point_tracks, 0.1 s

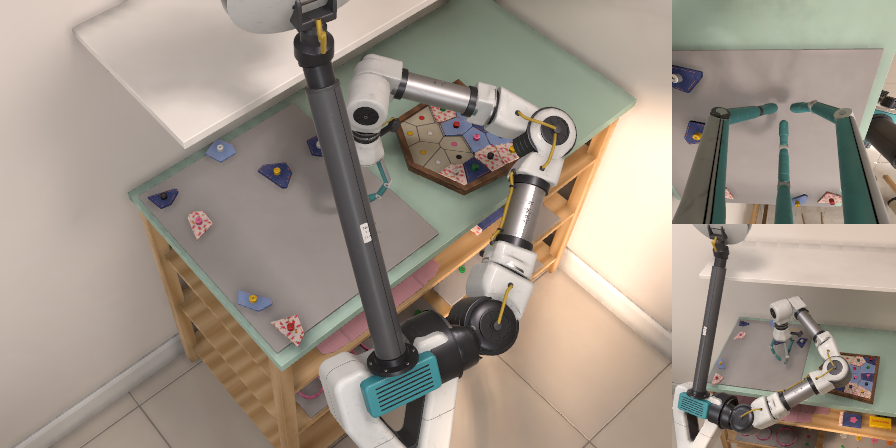R 49 -61 1745, -3 56 83, 17 82 -55, 23, tips 0 -18 199, 15 9 199, -16 9 200. Base. Camera 1445, 0 -58 -81
0: (361.2, 159.0, 1.646)
1: (355.9, 186.3, 1.757)
2: (359.8, 202.5, 1.733)
3: (0.000, -0.018, 0.199)
4: (0.015, 0.009, 0.199)
5: (-0.016, 0.009, 0.200)
base: (0.000, 0.000, 0.000)

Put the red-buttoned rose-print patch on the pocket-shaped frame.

0: (332.3, 183.9, 1.609)
1: (329.0, 210.4, 1.719)
2: (332.5, 227.3, 1.695)
4: (0.016, 0.009, 0.199)
5: (-0.015, 0.008, 0.200)
